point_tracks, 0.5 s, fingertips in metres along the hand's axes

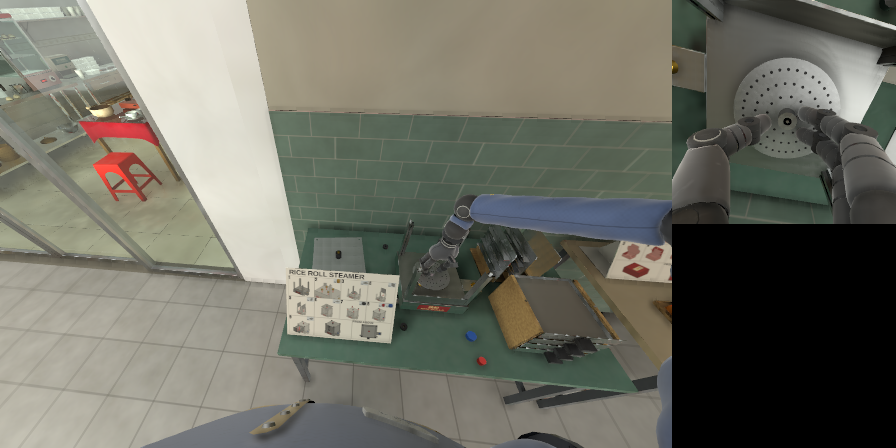R 434 202 994, 0 70 71, -100 5 -5, 34, tips 0 -28 176, 15 28 178, -15 28 178. Base. Camera 978, -1 -70 -71
0: (442.0, 252.1, 0.909)
1: (438.8, 268.1, 0.996)
2: (426.9, 268.9, 0.993)
3 thumb: (0.000, -0.028, 0.176)
4 index: (0.015, 0.028, 0.178)
5 middle: (-0.015, 0.028, 0.178)
base: (0.000, 0.000, 0.000)

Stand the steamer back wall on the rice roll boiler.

0: (448.9, 239.3, 0.852)
1: (444.9, 257.5, 0.939)
2: (432.3, 258.3, 0.937)
